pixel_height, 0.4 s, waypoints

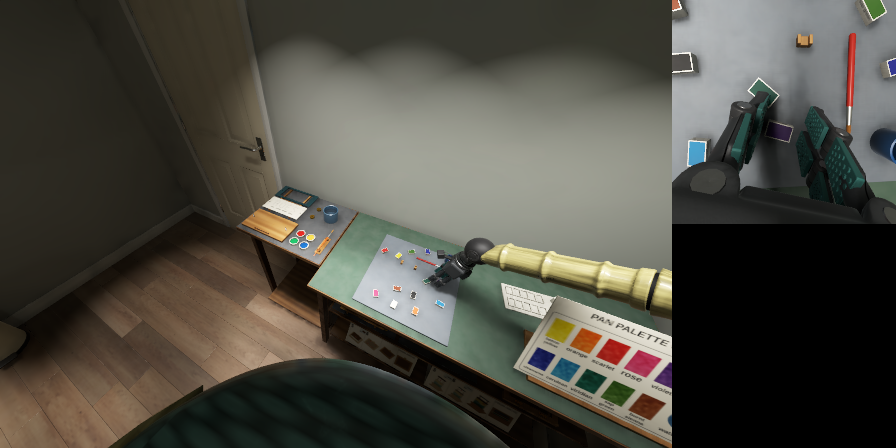R 415 781 505, -20 96 20, 72 1 70, 42. Camera 828, 0 69 72, 100 0 0

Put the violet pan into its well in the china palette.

R437277038
